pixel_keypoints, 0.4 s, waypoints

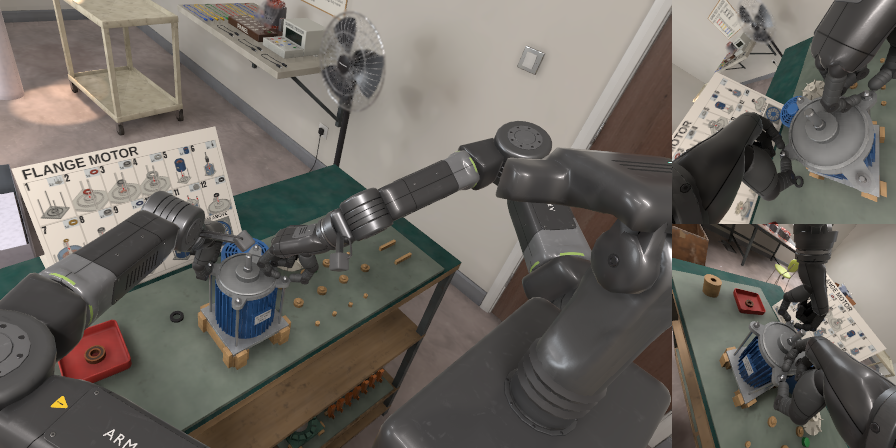R -98 105 843, -23 74 63, -95 -31 2, 7, tips 15 32 106, 21 62 107, 6 45 64, -10 43 57, -22 42 52. L -238 83 835, -17 76 63, -13 61 -78, 5, tips 18 -32 106, 18 -61 107, 6 -43 72, -10 -41 61, -22 -40 56. Base. Camera 1664, 17 -76 -62

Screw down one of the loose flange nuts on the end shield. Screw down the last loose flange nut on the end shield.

R458511503455582506438583492t500500500i500501501m500500500r500500500l500500500 L372490502374573496372557499t500500500i500500500m500499503r500500503l500500502 B500500500
